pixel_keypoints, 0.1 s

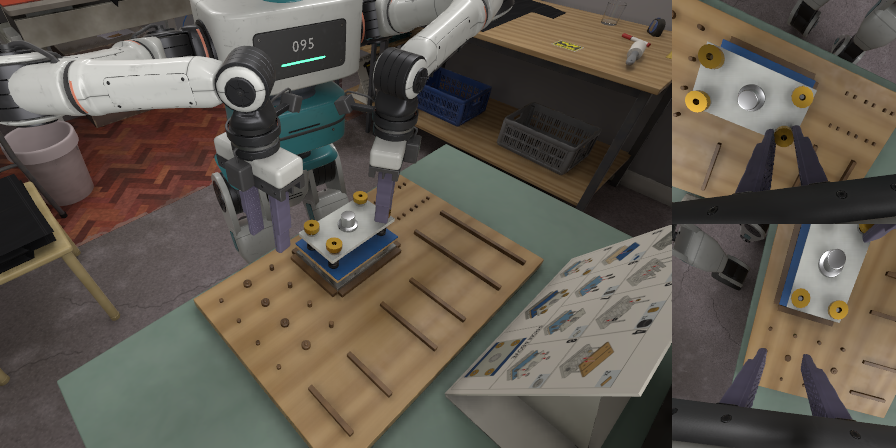R -108 17 655, -1 72 69, 77 44 -45, 50. L 88 -26 752, -1 72 69, 27 -66 70, 25. Base. Camera 619, 1 -72 -69

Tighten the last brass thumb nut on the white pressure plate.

R424425500 L553397500552470493540485507
